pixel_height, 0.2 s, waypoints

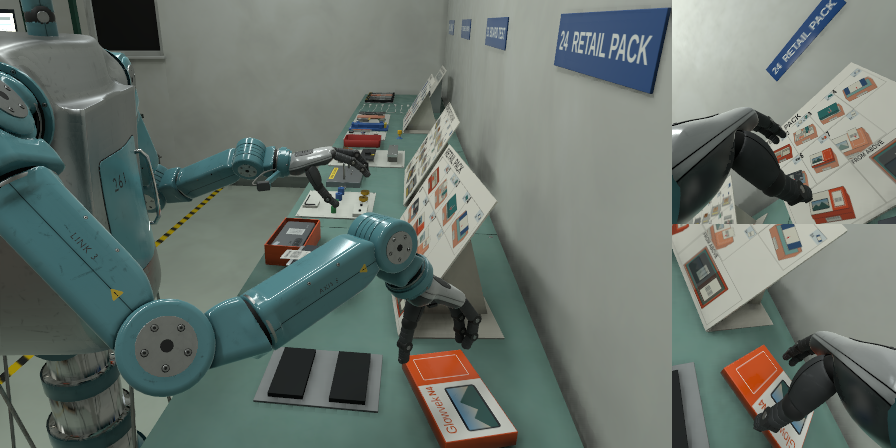R 144 450 645, 0 100 0, 90 0 43, 89, tips 15 -5 124, 21 99 125, 4 99 125. L 26 330 1058, 72 70 1, -70 72 -2, 80, tips 15 0 125, 21 -94 125, 4 -94 125. Base. Camera 537, 0 37 93, 100 1 0

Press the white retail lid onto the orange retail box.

R441352080500511500507t500485494i500515494m500516495 L348186207500500500501i500501500m500500500
